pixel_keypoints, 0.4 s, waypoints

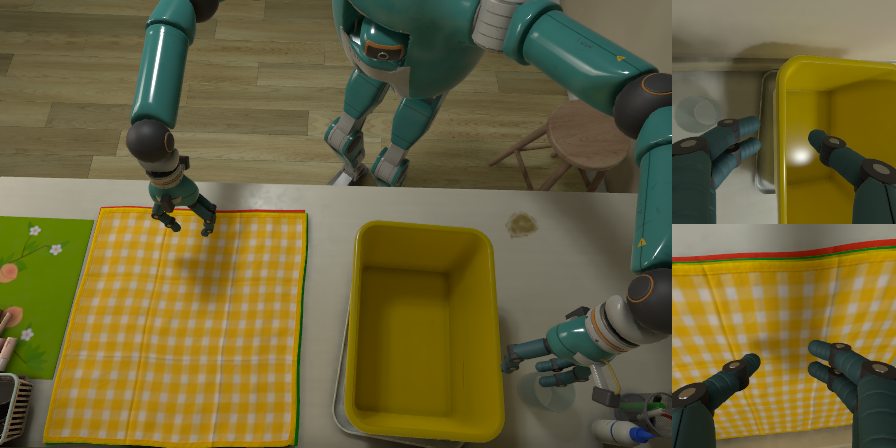R -305 5 909, 2 61 79, 100 1 -3, 45, tips 0 -32 145, 12 31 146, -12 31 146. L 290 219 653, -31 57 76, -95 -23 -21, 46, tips 0 32 145, 12 -30 146, -12 -30 146. Camera 960, 4 -38 -92

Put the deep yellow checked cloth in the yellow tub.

R339455529340510525373511525t500500500i500500500m500500500 L720687571649721561687732561t500500500i500500500m500500500
